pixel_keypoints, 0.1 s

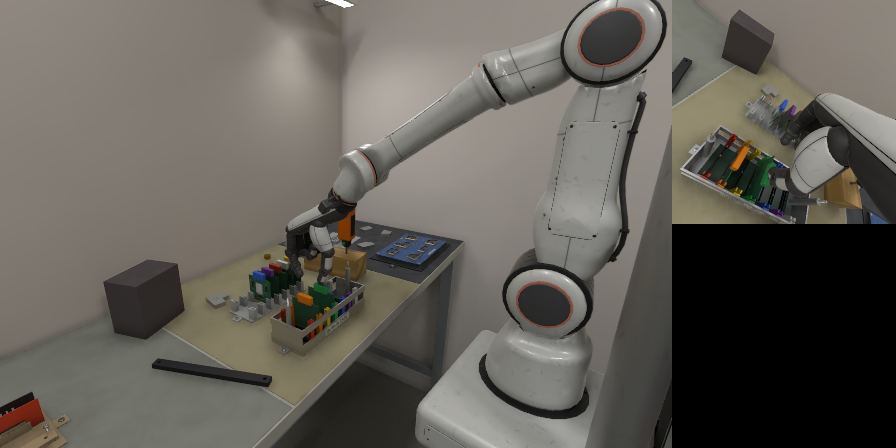R -62 118 852, 2 95 30, -82 -16 55, 27, tips 21 33 176, 21 100 178, 9 62 105, -14 57 94, -31 57 83. Base. Camera 494, -1 -95 -30

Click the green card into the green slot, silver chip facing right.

R472510505480584507468578502t500500500i500498500m500499501r500500500l501499501 B500500500
